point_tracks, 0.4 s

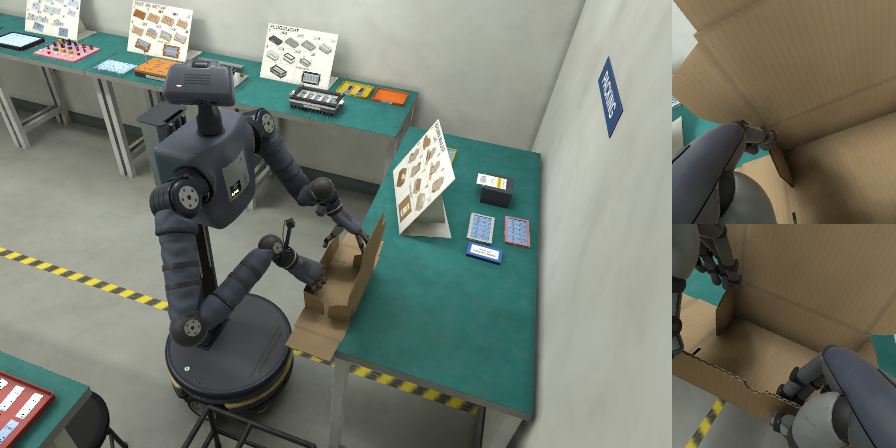R -68 172 1506, 7 49 87, 95 23 -21, 0, tips 15 42 123, 20 54 125, 4 55 125, -13 53 122, -27 54 109. L 31 86 1555, -13 87 48, -98 -19 8, 96, tips 15 21 117, 21 -115 120, 4 -113 121, -13 -116 117, -28 -111 98. Base. Camera 1956, 5 -76 -65
0: (309.2, 261.4, 1.402)
1: (310.7, 276.4, 1.508)
2: (316.7, 278.0, 1.504)
3: (0.015, 0.042, 0.123)
4: (0.020, 0.054, 0.125)
5: (0.004, 0.055, 0.125)
6: (-0.013, 0.053, 0.122)
7: (-0.027, 0.054, 0.109)
10: (349.8, 217.2, 1.498)
11: (327.3, 245.8, 1.560)
12: (361.9, 252.7, 1.550)
13: (0.015, 0.021, 0.117)
14: (0.021, -0.115, 0.120)
15: (0.004, -0.113, 0.121)
16: (-0.013, -0.116, 0.117)
17: (-0.028, -0.111, 0.098)
base: (0.000, 0.000, 0.000)

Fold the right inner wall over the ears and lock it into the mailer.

0: (309.3, 261.5, 1.401)
1: (310.8, 276.4, 1.508)
2: (316.7, 278.0, 1.504)
3: (0.017, 0.069, 0.109)
4: (0.020, 0.037, 0.117)
5: (0.004, 0.050, 0.123)
6: (-0.011, 0.047, 0.119)
7: (-0.028, 0.054, 0.109)
10: (347.2, 219.0, 1.512)
11: (327.5, 248.7, 1.576)
12: (361.8, 254.5, 1.556)
13: (0.015, 0.020, 0.118)
14: (0.022, -0.119, 0.118)
15: (0.003, -0.115, 0.121)
16: (-0.012, -0.115, 0.117)
17: (-0.029, -0.113, 0.096)
